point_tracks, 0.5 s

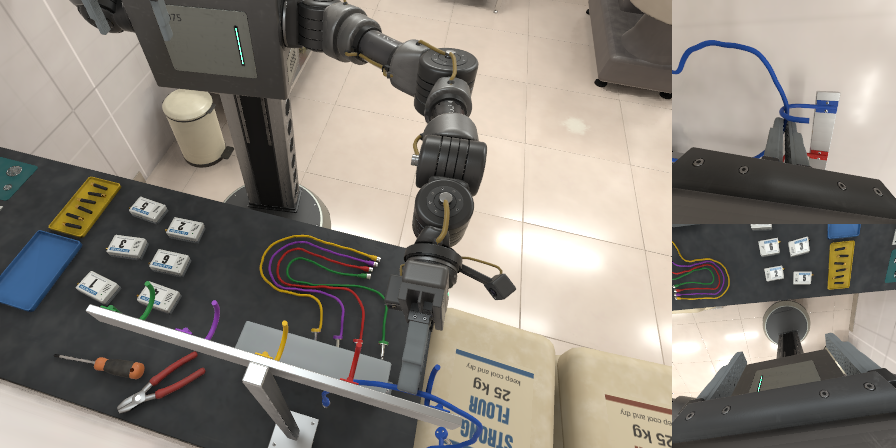R -366 -355 724, -2 55 83, -99 -12 6, 110. L 81 172 436, -27 88 -38, -24 -45 -86, 5. Base. Camera 879, 2 -55 -83
0: (102.8, -45.6, 0.624)
1: (168.2, 31.3, 0.719)
2: (99.7, 24.6, 0.728)
10: (428.1, 277.7, 0.482)
11: (407.5, 379.0, 0.425)
12: (409.5, 381.5, 0.447)
base: (0.000, 0.000, 0.000)

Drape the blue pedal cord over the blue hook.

0: (102.4, -45.6, 0.624)
1: (167.9, 31.3, 0.719)
2: (99.3, 24.6, 0.728)
10: (427.3, 277.7, 0.482)
11: (406.6, 379.1, 0.428)
12: (408.2, 381.1, 0.445)
